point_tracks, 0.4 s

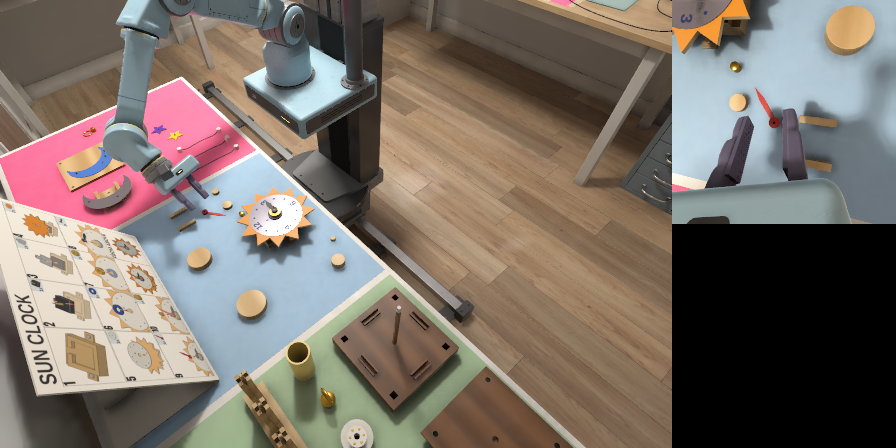R -333 -46 924, 63 72 29, -55 68 -48, 32. Base. Camera 1525, -6 -62 -79
0: (150.9, 163.5, 0.889)
1: (198.7, 195.9, 0.937)
2: (182.2, 210.8, 0.912)
base: (0.000, 0.000, 0.000)

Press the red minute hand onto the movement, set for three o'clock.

0: (155.1, 166.2, 0.902)
1: (201.1, 199.0, 0.947)
2: (186.5, 212.2, 0.925)
